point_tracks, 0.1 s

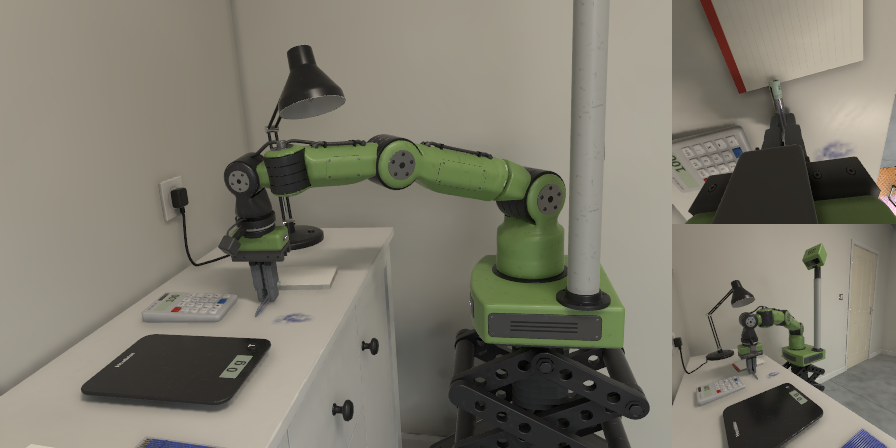R -124 125 1030, 11 93 35, 97 -2 -24, 9. Camera 394, -8 -96 -26
0: (256.8, 230.7, 0.988)
1: (259.5, 291.6, 1.034)
2: (274.5, 291.8, 1.027)

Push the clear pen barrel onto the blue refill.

0: (256.8, 231.0, 0.987)
1: (256.2, 291.8, 1.035)
2: (277.9, 292.1, 1.025)
